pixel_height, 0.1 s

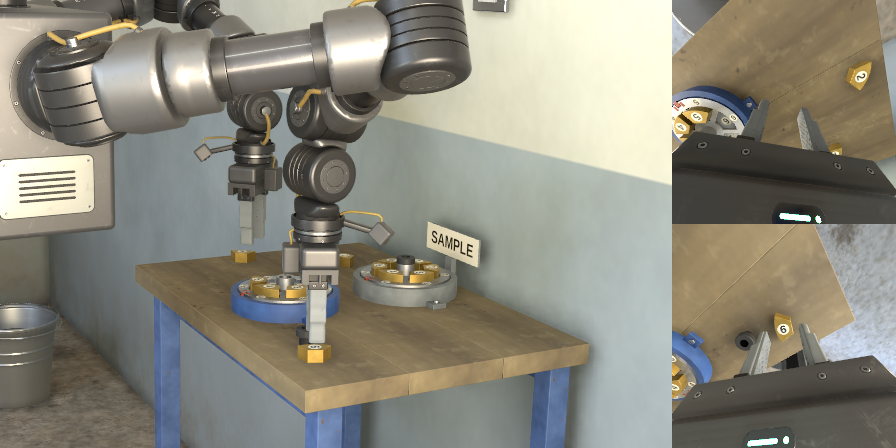R -15 455 1413, 0 100 0, 9 0 -100, 41. L -127 421 1800, 0 100 0, 28 0 96, 41. Base. Camera 500, 1 22 98, 100 -3 0

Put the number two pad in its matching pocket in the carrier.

R315327045 L247229072500490500500 B500500500
